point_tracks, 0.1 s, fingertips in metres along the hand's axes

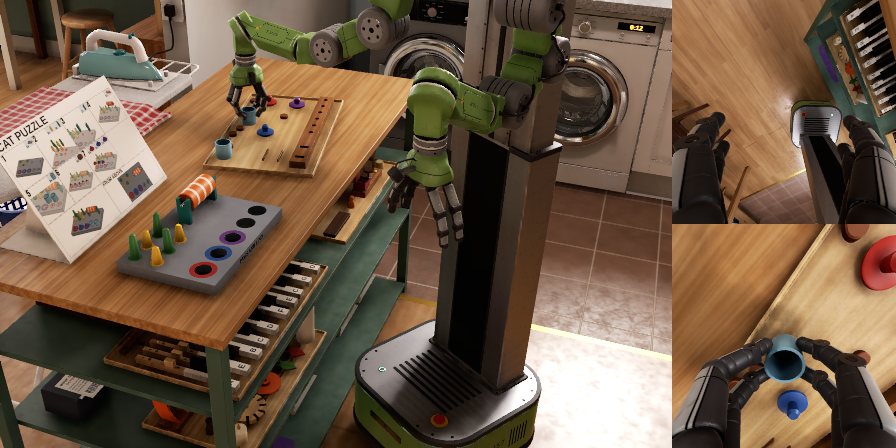R -259 -331 2377, -1 85 53, 88 -24 41, 25, tips 19 -20 147, 18 21 147, -18 23 147, -18 -21 147. L 165 -6 1510, 0 85 53, -58 -43 69, 126, tips 18 74 147, 18 -74 147, -18 -74 147, -18 74 147. Base. Camera 1016, 1 -85 -53
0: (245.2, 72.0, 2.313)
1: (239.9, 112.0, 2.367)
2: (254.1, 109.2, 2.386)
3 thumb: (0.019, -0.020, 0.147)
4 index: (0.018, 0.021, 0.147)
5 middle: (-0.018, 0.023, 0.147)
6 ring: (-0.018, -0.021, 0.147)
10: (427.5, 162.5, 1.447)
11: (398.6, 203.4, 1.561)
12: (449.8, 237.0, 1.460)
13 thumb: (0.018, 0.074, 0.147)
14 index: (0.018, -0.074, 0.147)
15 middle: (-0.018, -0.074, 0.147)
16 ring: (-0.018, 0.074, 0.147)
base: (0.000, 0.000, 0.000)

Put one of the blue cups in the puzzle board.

0: (245.2, 72.0, 2.313)
1: (243.1, 111.4, 2.372)
2: (250.9, 109.9, 2.382)
3 thumb: (0.019, 0.010, 0.131)
4 index: (0.018, -0.020, 0.123)
5 middle: (-0.018, -0.019, 0.124)
6 ring: (-0.018, 0.018, 0.124)
10: (427.5, 162.4, 1.447)
11: (398.6, 203.4, 1.561)
12: (449.8, 236.9, 1.460)
